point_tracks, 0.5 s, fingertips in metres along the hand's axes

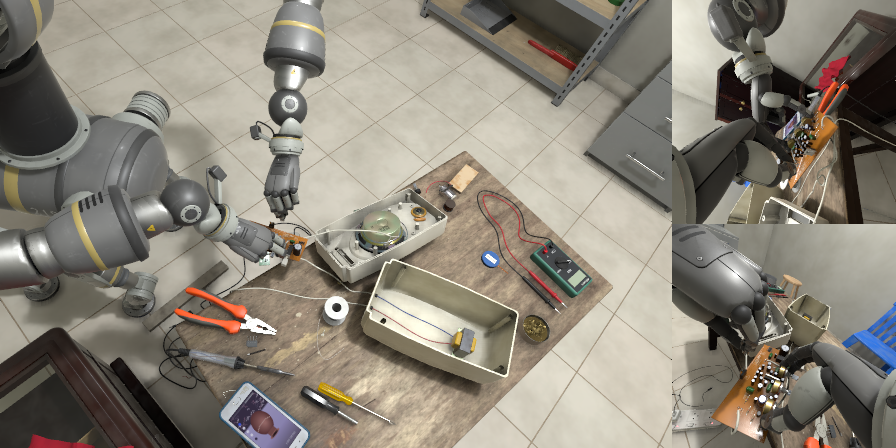R -143 39 828, -3 28 96, 94 34 -7, 59, tips 12 5 105, 21 77 105, 6 76 105, -8 36 48, -18 34 43. L -104 -22 848, 14 78 61, 25 -62 74, 0, tips 13 -34 104, 14 -47 105, 5 -38 54, -9 -36 48, -19 -34 44. Camera 853, 12 -52 -85
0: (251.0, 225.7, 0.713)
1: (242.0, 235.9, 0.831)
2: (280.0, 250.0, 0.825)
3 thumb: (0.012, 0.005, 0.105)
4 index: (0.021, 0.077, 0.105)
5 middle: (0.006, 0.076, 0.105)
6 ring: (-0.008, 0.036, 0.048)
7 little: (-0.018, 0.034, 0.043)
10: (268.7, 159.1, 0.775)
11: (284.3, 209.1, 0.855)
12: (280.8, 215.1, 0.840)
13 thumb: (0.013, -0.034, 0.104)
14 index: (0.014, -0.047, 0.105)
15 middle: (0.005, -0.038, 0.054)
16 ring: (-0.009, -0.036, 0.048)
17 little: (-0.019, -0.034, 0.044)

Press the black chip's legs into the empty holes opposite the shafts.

0: (250.9, 225.8, 0.713)
1: (245.4, 237.2, 0.830)
2: (276.3, 248.7, 0.825)
3 thumb: (0.015, 0.038, 0.098)
4 index: (0.019, 0.060, 0.104)
5 middle: (0.005, 0.059, 0.103)
6 ring: (-0.008, 0.035, 0.048)
10: (272.0, 175.0, 0.778)
11: (287.9, 222.3, 0.860)
12: (284.5, 229.0, 0.845)
13 thumb: (0.015, -0.043, 0.101)
14 index: (0.015, -0.039, 0.102)
15 middle: (0.005, -0.038, 0.053)
16 ring: (-0.009, -0.036, 0.047)
17 little: (-0.018, -0.035, 0.043)
